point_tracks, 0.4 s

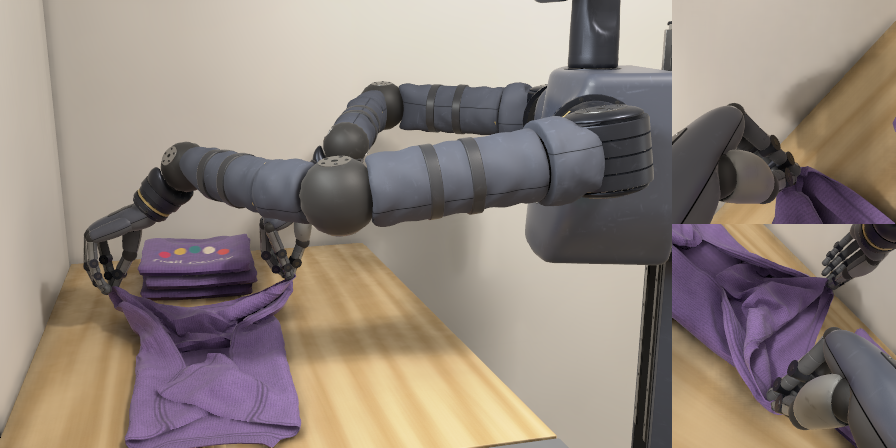R -77 76 1236, 1 97 24, -96 8 -28, 0, tips 13 42 124, 21 45 124, 2 49 126, -13 47 122, -27 49 109. L -344 90 1192, -12 97 21, 99 12 -2, 0, tips 13 -43 124, 21 -47 125, 2 -50 127, -13 -47 122, -28 -49 110. Base. Camera 1226, -2 -97 -23
0: (284.6, 196.7, 1.208)
1: (292.7, 269.8, 1.239)
2: (280.4, 271.0, 1.233)
3: (0.013, 0.042, 0.124)
4: (0.021, 0.045, 0.124)
5: (0.002, 0.049, 0.126)
6: (-0.013, 0.047, 0.122)
7: (-0.027, 0.049, 0.109)
10: (115.4, 205.1, 1.167)
11: (117.4, 282.2, 1.191)
12: (104.5, 280.6, 1.192)
13: (0.013, -0.043, 0.124)
14: (0.021, -0.047, 0.125)
15: (0.002, -0.050, 0.127)
16: (-0.013, -0.047, 0.122)
17: (-0.028, -0.049, 0.110)
base: (0.000, 0.000, 0.000)

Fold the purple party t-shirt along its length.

0: (287.9, 196.9, 1.212)
1: (296.1, 269.8, 1.243)
2: (284.0, 271.0, 1.237)
3: (0.019, 0.075, 0.107)
4: (0.018, 0.030, 0.116)
5: (0.005, 0.039, 0.121)
10: (110.7, 206.4, 1.163)
11: (111.9, 283.7, 1.188)
12: (99.0, 281.9, 1.188)
13: (0.019, -0.076, 0.107)
14: (0.019, -0.030, 0.116)
15: (0.005, -0.038, 0.120)
